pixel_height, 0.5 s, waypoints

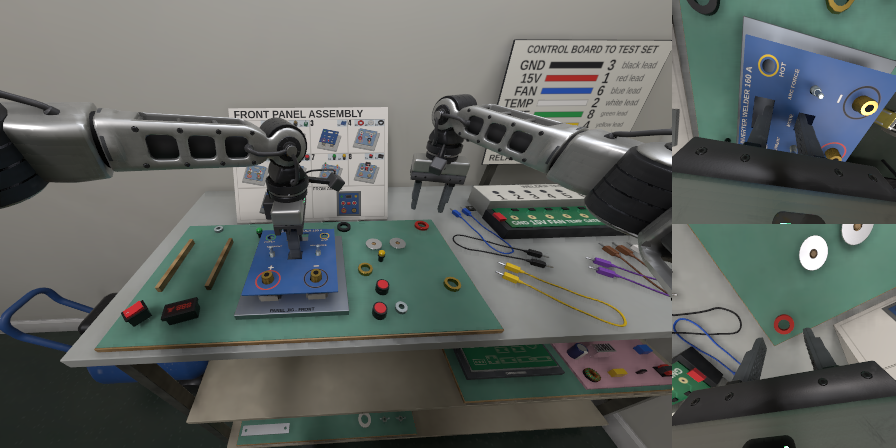R 227 298 472, 0 100 0, -97 0 23, 53. L -81 314 342, 0 100 0, 5 0 -100, 31. Base. Camera 377, 0 60 80, 100 0 0

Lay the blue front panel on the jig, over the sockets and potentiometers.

R425208069 L296246059500500500510
